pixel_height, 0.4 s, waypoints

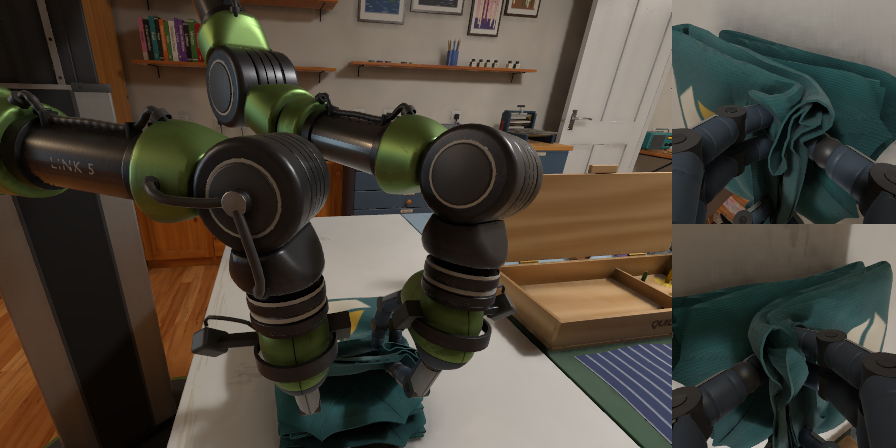R -25 287 289, 3 83 56, -19 -54 82, 3, tips 0 -10 143, 12 10 146, -12 10 146. L 73 284 307, -24 84 49, 14 53 -84, 10, tips 0 14 144, 12 -14 146, -12 -14 146. Base. Camera 362, 1 37 93, 100 -3 0

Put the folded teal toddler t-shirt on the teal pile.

R306363074500500500497t500508497i500492497m500492497 L389349079503500500522t500511501i500490501m500490501 B500500500
